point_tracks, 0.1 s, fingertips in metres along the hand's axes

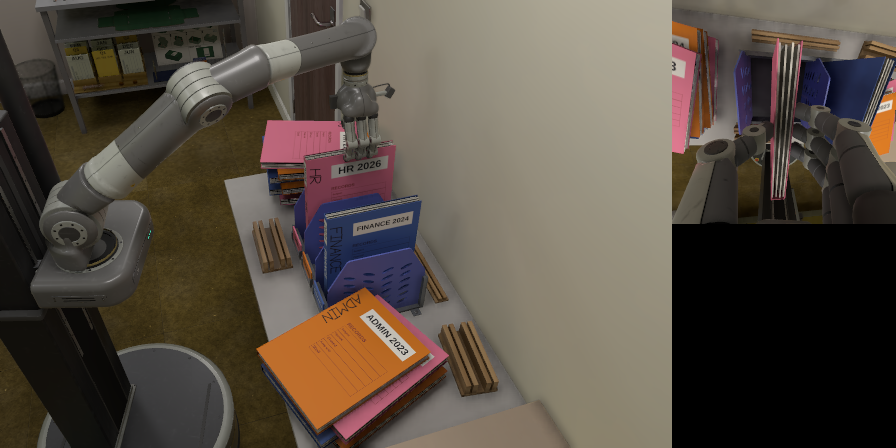R 50 -192 1424, 2 81 58, 32 55 -77, 20, tips 0 -24 176, 30 19 178, 0 19 178, -30 18 177. Base. Camera 1181, 1 -74 -67
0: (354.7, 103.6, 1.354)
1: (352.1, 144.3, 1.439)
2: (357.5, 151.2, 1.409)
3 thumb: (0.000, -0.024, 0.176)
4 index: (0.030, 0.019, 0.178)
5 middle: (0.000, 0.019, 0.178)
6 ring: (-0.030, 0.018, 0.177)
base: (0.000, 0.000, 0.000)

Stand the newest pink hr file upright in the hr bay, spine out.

0: (353.6, 110.2, 1.365)
1: (352.4, 151.4, 1.444)
2: (355.7, 155.7, 1.425)
3 thumb: (0.000, -0.002, 0.167)
4 index: (0.030, 0.009, 0.174)
5 middle: (0.000, 0.009, 0.175)
6 ring: (-0.030, 0.006, 0.172)
